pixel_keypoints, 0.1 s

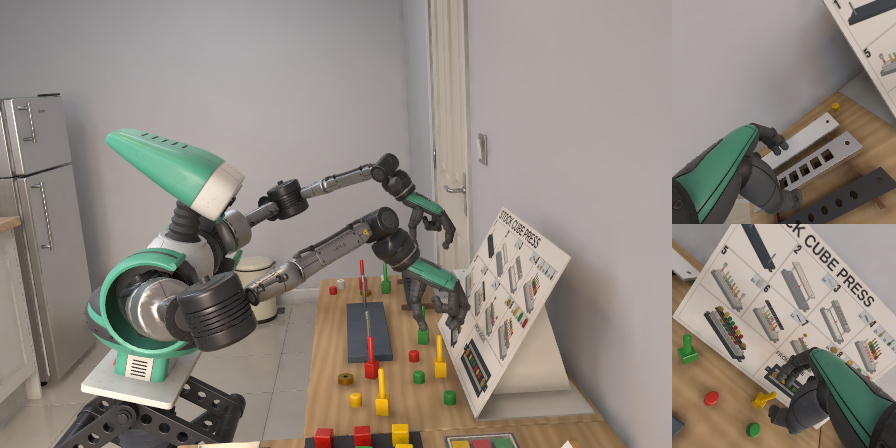R 187 181 1196, 7 98 21, 100 -8 6, 36, tips 15 21 125, 24 70 126, 6 72 125, -10 40 66, -22 39 60. L 236 50 1628, 6 98 21, -100 5 5, 59, tips 15 -11 125, 24 -84 126, 6 -85 125, -10 -40 66, -21 -39 60. Base. Camera 544, -7 -98 -21

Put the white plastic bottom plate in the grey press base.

R598552500588648501613644500t500505499i499498500m500497499r500501499l501500499 L609477509594547509627545509t500502500i500499500m500499500r500500500l499500500 B500500500
